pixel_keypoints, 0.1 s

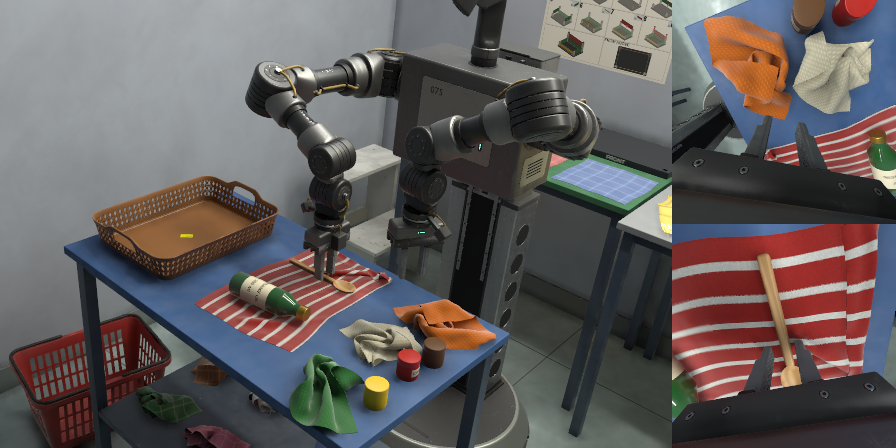R -26 110 1767, -7 88 46, 64 -32 70, 30. L 159 100 1605, -7 88 46, -96 8 -28, 34. Base. Camera 947, 7 -88 -47

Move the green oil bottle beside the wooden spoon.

R490493493480568494494556494 L580494500 B500500500
